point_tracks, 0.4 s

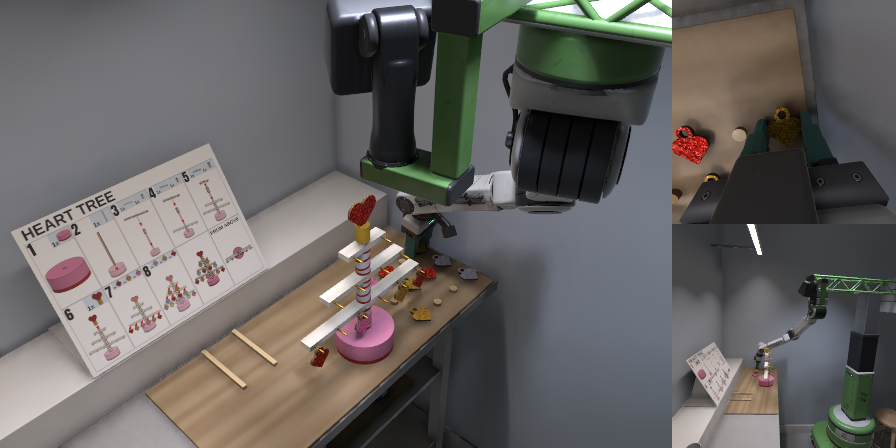R 203 55 1517, -2 68 73, 69 -52 50, 43. Base. Camera 962, -4 -81 -58
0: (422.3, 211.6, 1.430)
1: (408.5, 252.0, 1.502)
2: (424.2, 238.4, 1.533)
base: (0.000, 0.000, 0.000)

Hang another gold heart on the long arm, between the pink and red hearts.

0: (433.1, 204.1, 1.361)
1: (418.1, 245.6, 1.435)
2: (432.9, 232.8, 1.464)
